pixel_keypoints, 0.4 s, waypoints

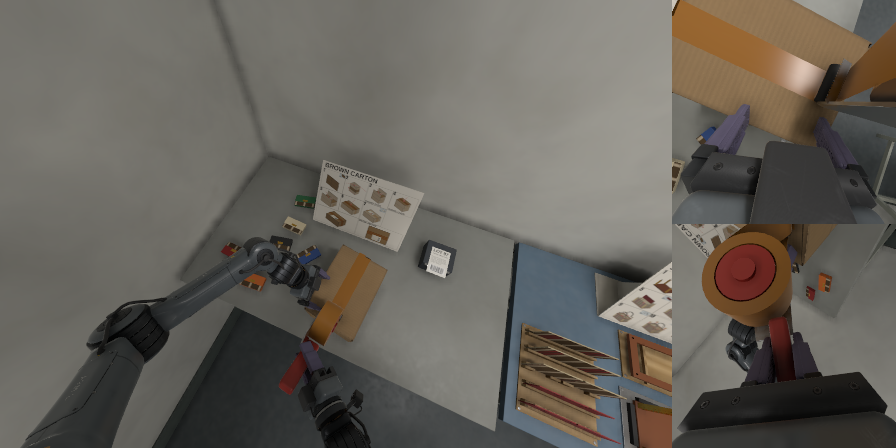R -77 314 595, -47 -52 71, -34 85 40, 26. L -51 225 808, 44 51 74, -27 86 -44, 94. Base. Head 0 63. Camera 1033, 0 -45 -89

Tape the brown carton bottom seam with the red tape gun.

R483783493464698500461710489 L465583508478629505489575510 B500500500
